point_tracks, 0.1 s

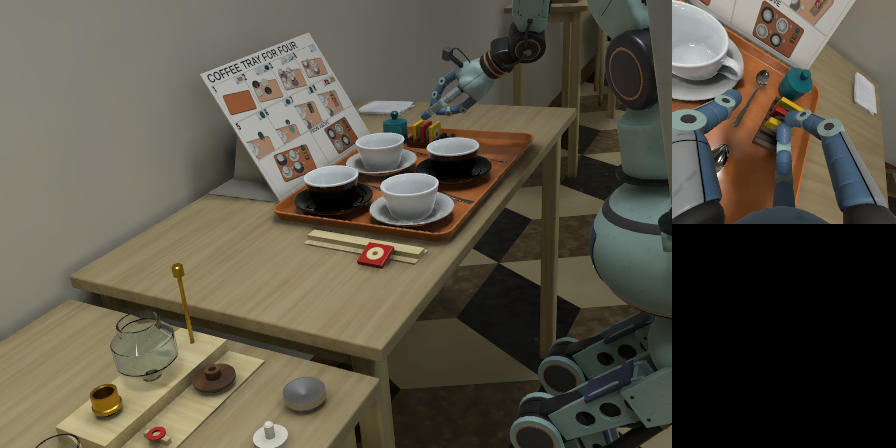R 230 -265 1589, -64 44 63, 49 -41 77, 38, tips 0 -60 147, 8 5 146, -9 5 146. Base. Camera 1305, -11 -90 -41
0: (476.8, 75.4, 1.513)
1: (431.6, 109.5, 1.567)
2: (441.1, 102.4, 1.611)
3: (0.000, -0.060, 0.147)
4: (0.008, 0.005, 0.146)
5: (-0.009, 0.005, 0.146)
base: (0.000, 0.000, 0.000)

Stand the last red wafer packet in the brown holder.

0: (470.6, 73.3, 1.474)
1: (426.7, 113.3, 1.513)
2: (433.7, 107.3, 1.562)
5: (-0.009, 0.005, 0.147)
